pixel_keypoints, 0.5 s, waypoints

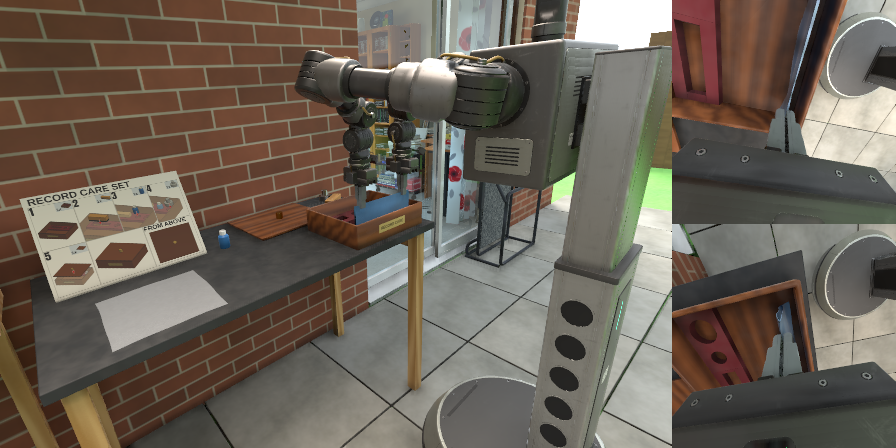R 237 -118 1302, 7 94 35, 64 22 -74, 2. L 83 -65 1188, 7 94 34, 63 22 -74, 2. Base. Camera 491, -7 -94 -35

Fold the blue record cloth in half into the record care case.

R552420548549466550556468544 L511437552514488554512486548 B500500500
